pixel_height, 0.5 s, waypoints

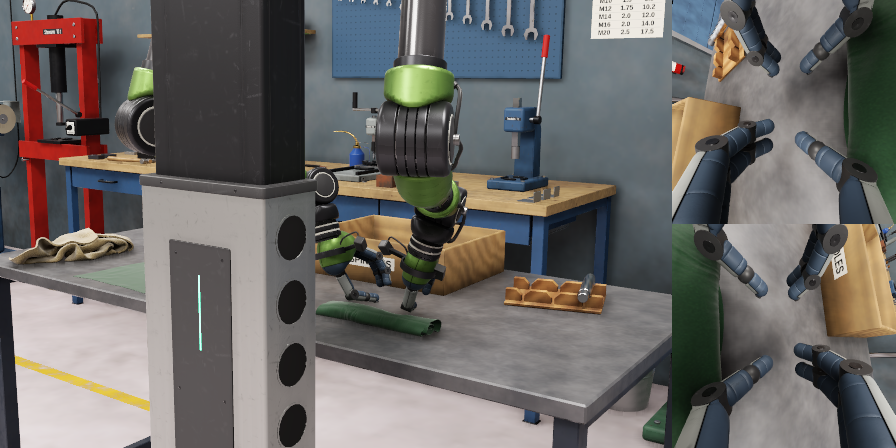R 157 413 1571, 2 68 73, 45 -66 60, 23, tips 0 -21 146, 12 19 147, -12 19 146. L 83 413 1625, 70 68 23, -45 66 -60, 22, tips 0 21 145, 12 -19 147, -12 -19 146. Base. Camera 458, 0 17 99, 100 0 0

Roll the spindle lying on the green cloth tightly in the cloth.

R404290062501500499501t500501500i500500500m500500500 L364283063502500499501t500500500i500500500m500500500 B500500500
